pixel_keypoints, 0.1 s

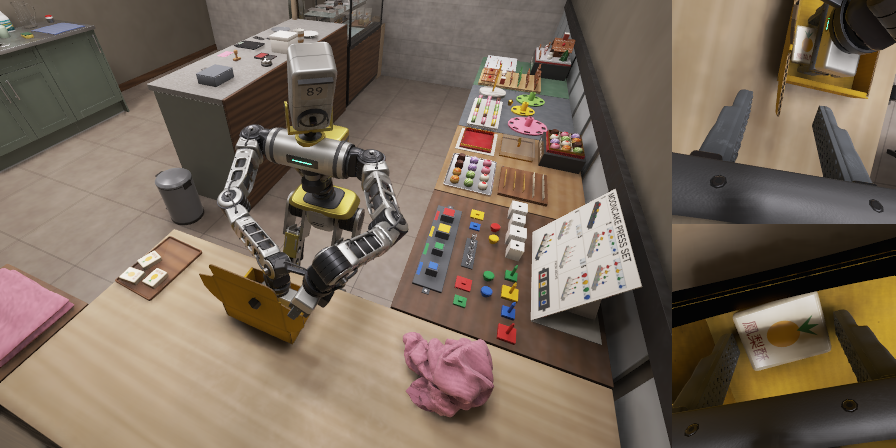R -175 287 1010, -9 84 54, -91 -29 30, 78. L -88 193 803, -39 54 75, 41 -62 67, 50. Base. Camera 1780, 0 -72 -69

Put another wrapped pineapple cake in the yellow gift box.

R442591490 B500500500
